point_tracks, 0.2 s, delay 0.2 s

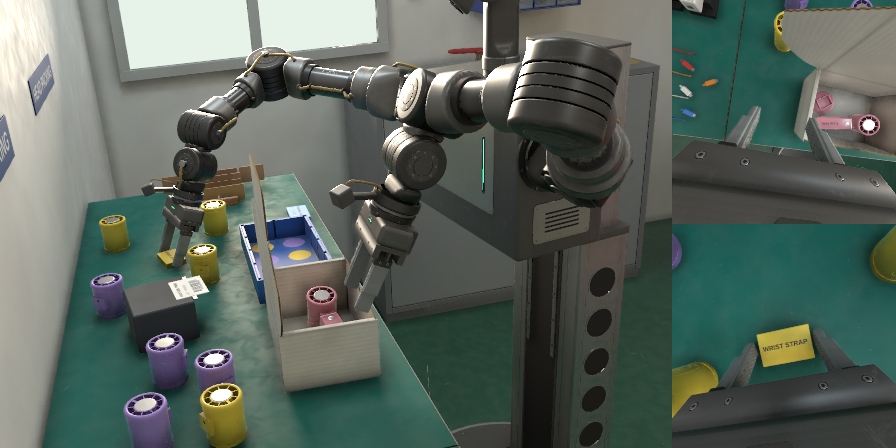R -366 68 1666, -29 94 16, -51 -30 81, 78. L 32 96 1077, -35 89 29, -18 -37 91, 64. Base. Camera 697, -7 -92 -39
0: (184.1, 202.4, 1.647)
1: (177.8, 261.1, 1.627)
2: (163.0, 246.5, 1.706)
10: (388.6, 214.9, 1.042)
11: (351.6, 276.9, 1.116)
12: (363.9, 303.4, 1.039)
base: (0.000, 0.000, 0.000)

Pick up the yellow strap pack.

0: (184.1, 202.6, 1.647)
1: (177.3, 260.9, 1.629)
2: (163.4, 247.1, 1.704)
10: (388.6, 214.8, 1.043)
11: (351.6, 276.8, 1.116)
12: (364.0, 303.3, 1.039)
